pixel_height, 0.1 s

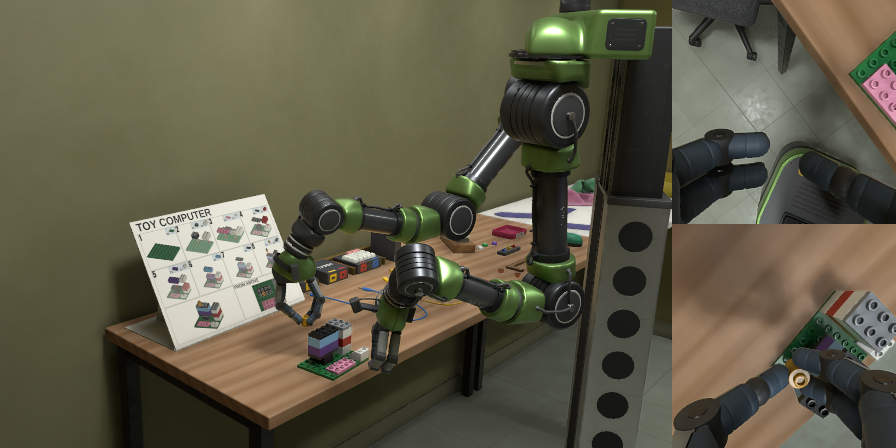R -62 577 1389, 13 99 3, 98 -13 14, 3, tips 0 -4 143, 12 15 146, -12 18 146. L 89 605 1232, -24 97 -1, -9 -1 100, 19, tips 0 19 129, 12 -18 130, -12 -18 130. Base. Camera 672, 1 26 97, 100 -2 0

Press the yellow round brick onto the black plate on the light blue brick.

R290338040499500501497t500511493i500490496m500488496 L374364067500500500499t500500500i500500499m500500500 B500500500
